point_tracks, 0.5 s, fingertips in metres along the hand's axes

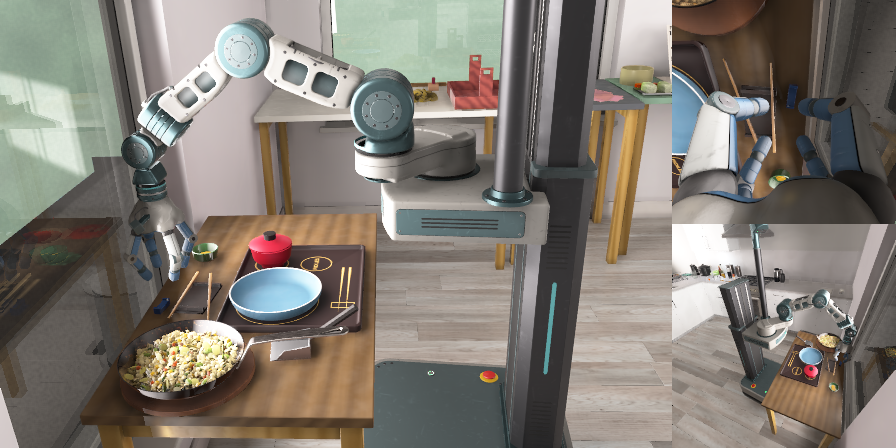R -362 90 1343, 4 92 40, -63 -28 72, 60, tips 0 -40 157, 39 0 157, 0 39 157, -40 0 157. Base. Camera 693, -4 -92 -40
0: (155.0, 213.4, 1.295)
1: (172.4, 272.1, 1.314)
2: (155.8, 259.6, 1.372)
3 thumb: (0.000, -0.040, 0.157)
4 index: (0.039, 0.000, 0.157)
5 middle: (0.000, 0.039, 0.157)
6 ring: (-0.040, 0.000, 0.157)
base: (0.000, 0.000, 0.000)

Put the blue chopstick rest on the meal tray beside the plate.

0: (145.9, 218.3, 1.286)
1: (163.2, 277.5, 1.305)
2: (146.7, 264.6, 1.362)
base: (0.000, 0.000, 0.001)
